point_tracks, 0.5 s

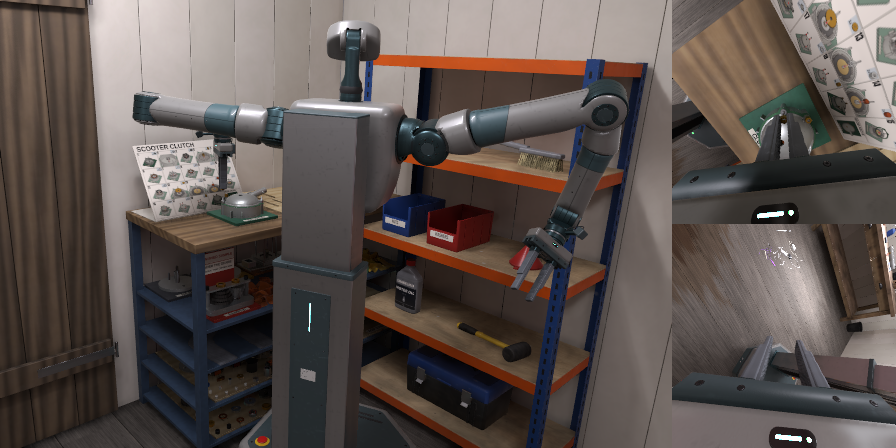R 498 179 1511, -55 79 -27, -78 -61 -18, 42. L -432 -149 2174, -5 96 28, -38 -28 88, 12. Base. Camera 1470, 4 -96 -28
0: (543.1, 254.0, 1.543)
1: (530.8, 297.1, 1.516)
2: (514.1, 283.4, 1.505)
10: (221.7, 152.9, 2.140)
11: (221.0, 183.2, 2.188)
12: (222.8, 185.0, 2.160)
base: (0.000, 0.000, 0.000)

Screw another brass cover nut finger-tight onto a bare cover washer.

0: (543.1, 254.1, 1.543)
1: (530.9, 297.2, 1.516)
2: (514.1, 283.4, 1.505)
10: (221.7, 159.8, 2.147)
11: (221.6, 190.2, 2.190)
12: (222.7, 191.4, 2.172)
